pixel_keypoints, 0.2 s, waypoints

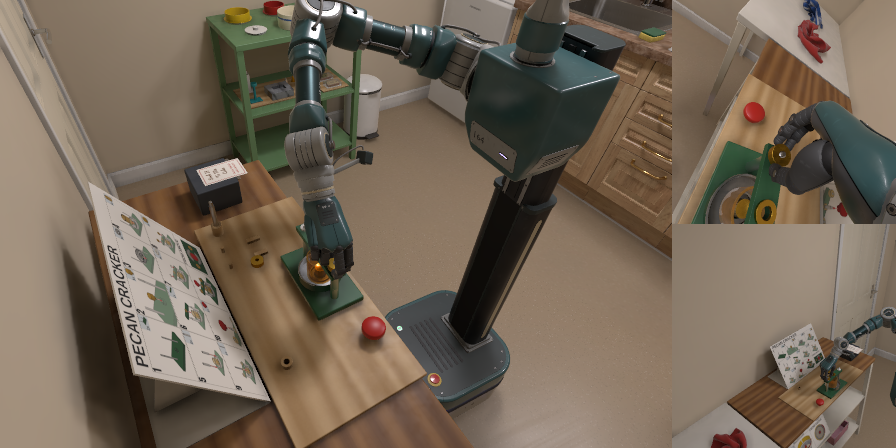R 0 75 799, -2 72 69, 35 65 -67, 22, tips 14 27 124, 24 64 125, 6 65 126, -10 43 56, -22 42 51. Base. Camera 746, 2 -71 -70

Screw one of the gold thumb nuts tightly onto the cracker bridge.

R500488499496548493502564505t501503500i500499500m500498500r500499500l501500500 B500500500
